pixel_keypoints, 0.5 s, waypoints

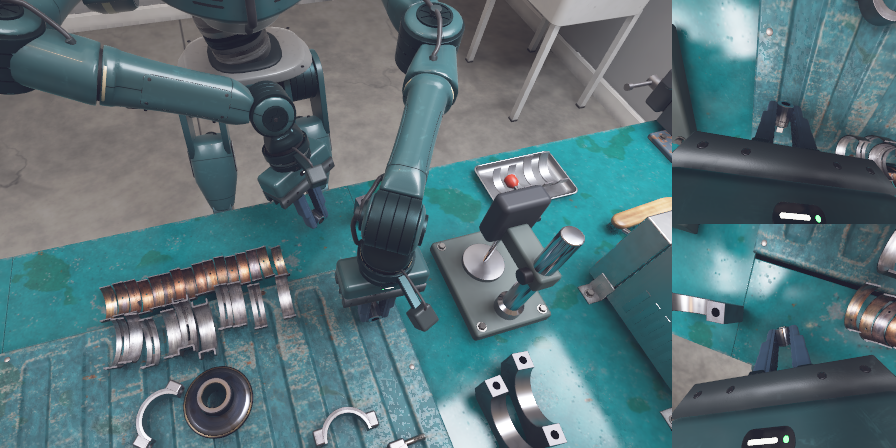R -34 -14 737, 27 68 68, -67 64 -38, 17. L 55 126 643, -4 61 79, -97 17 -18, 20. Camera 1541, 4 -56 -83

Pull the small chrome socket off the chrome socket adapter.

R460418531483494523475505530 L544571523529636522541633517
